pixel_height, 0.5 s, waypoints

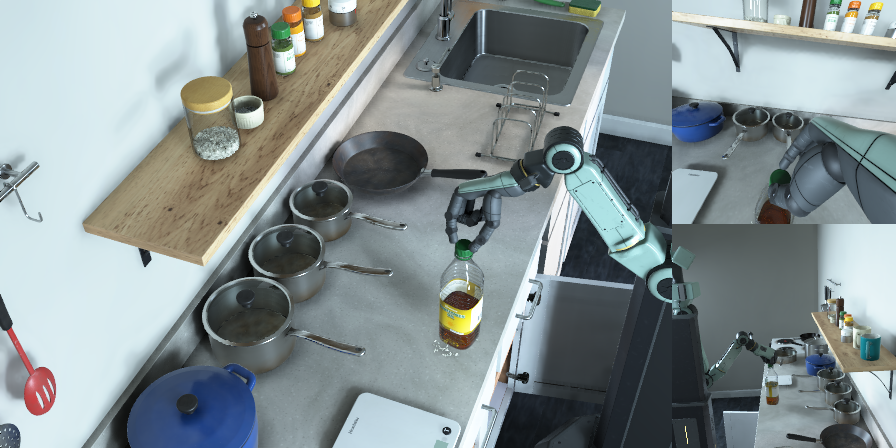R 181 1140 1189, -29 88 -37, -79 0 61, 13, tips 22 33 148, 21 78 150, 8 52 86, -13 48 76. Camera 1429, -4 67 74, 100 6 0

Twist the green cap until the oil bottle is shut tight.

R464241285500566499487t498506499i501493498m500500500r500500500
